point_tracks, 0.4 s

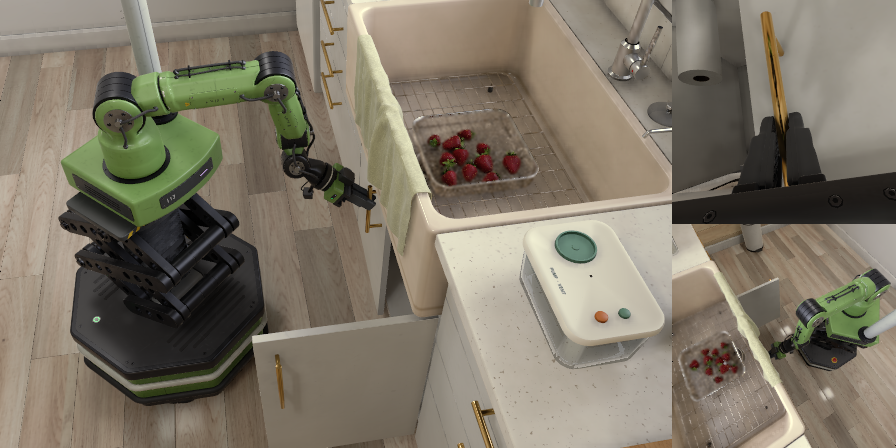R 84 -57 1707, 81 42 41, 4 -74 67, 12. Camera 1779, 1 -67 -74
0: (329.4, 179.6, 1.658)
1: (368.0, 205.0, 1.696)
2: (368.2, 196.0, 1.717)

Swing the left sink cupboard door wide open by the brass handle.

0: (303.3, 171.9, 1.665)
1: (338.5, 202.3, 1.704)
2: (340.3, 194.6, 1.722)
